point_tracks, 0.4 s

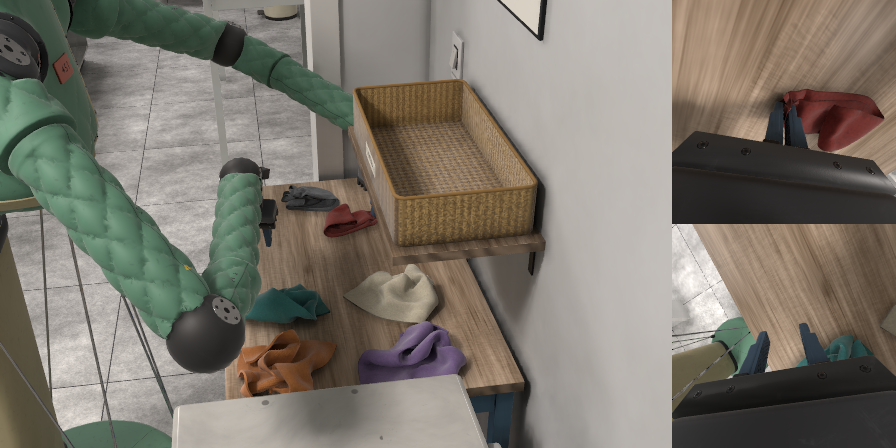R -175 34 1828, 7 59 80, 99 5 -12, 43. L 104 -34 2113, -9 88 47, -90 13 -42, 5. Base. Camera 1871, -3 -85 -52
0: (247.0, 205.3, 1.732)
1: (241.7, 238.0, 1.832)
2: (269.5, 239.3, 1.824)
10: (381.3, 166.9, 2.057)
11: (371.7, 210.4, 2.108)
12: (380.3, 209.2, 2.119)
base: (0.000, 0.000, 0.000)

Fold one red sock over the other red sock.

0: (246.8, 205.2, 1.732)
1: (241.6, 237.9, 1.832)
2: (269.4, 239.3, 1.824)
10: (376.7, 158.4, 2.038)
11: (368.7, 202.2, 2.091)
12: (375.8, 201.2, 2.099)
